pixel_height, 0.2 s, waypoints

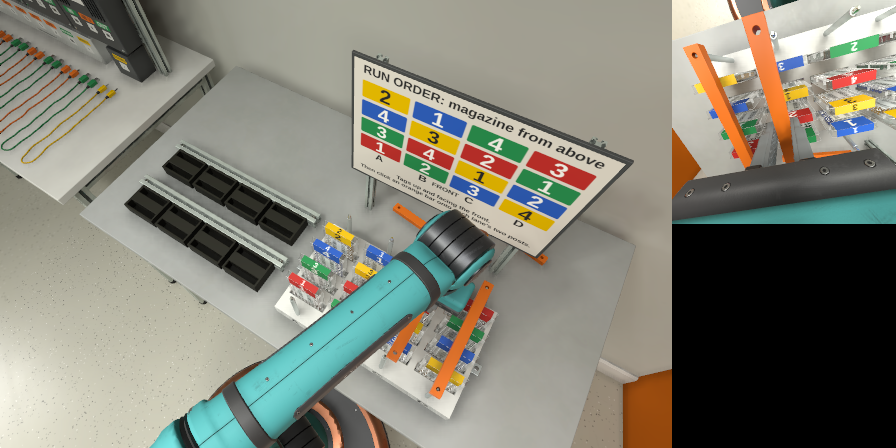R 136 714 226, -1 100 0, -84 -1 55, 19. Base. Camera 905, -3 88 48, 100 3 0

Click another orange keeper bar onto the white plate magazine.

R413302169500498499481 B500500500
